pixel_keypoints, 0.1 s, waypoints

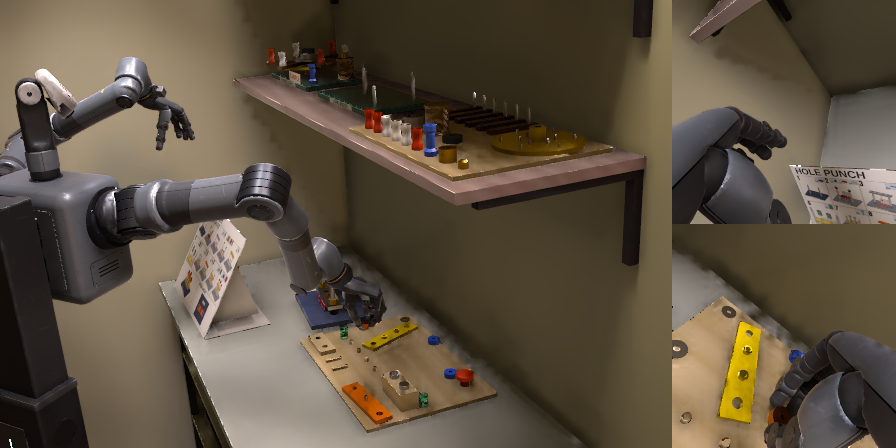R 69 232 1930, 7 94 33, 93 -18 31, 14, tips 16 32 123, 25 61 124, 6 63 124, -13 41 58. L -436 -225 2152, 7 94 33, -49 32 -81, 96, tips 17 13 122, 29 -106 123, 6 -107 125, -18 -107 121. Base. Camera 1779, -7 -94 -33

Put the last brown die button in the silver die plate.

R516552521516621522524618520t500507498i500498499m500497499r500500500 L332308499324382500352366500 B500500500
